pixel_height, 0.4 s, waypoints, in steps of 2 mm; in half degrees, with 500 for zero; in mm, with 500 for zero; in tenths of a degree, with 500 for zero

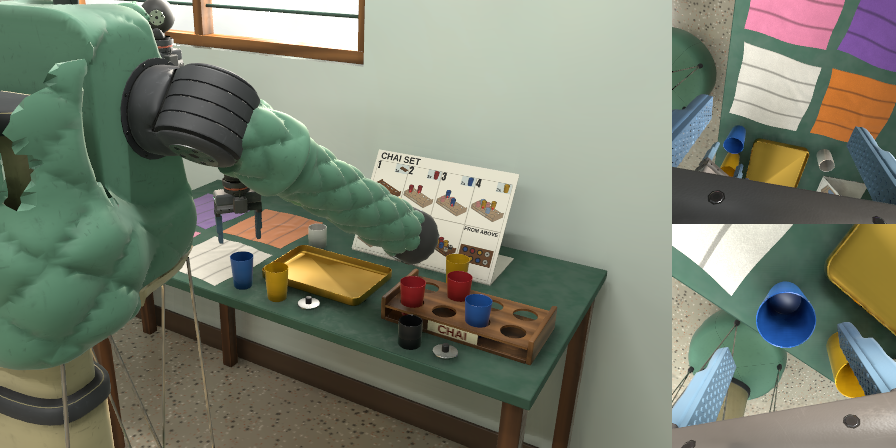R -239 702 1592, 0 100 0, 95 0 31, 84. L -452 402 1823, 0 100 0, 51 0 86, 110. Base. Camera 1626, 0 39 92, 100 -1 0

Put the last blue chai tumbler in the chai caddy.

R241262423501501501500 L164096612500500500500 B500500500
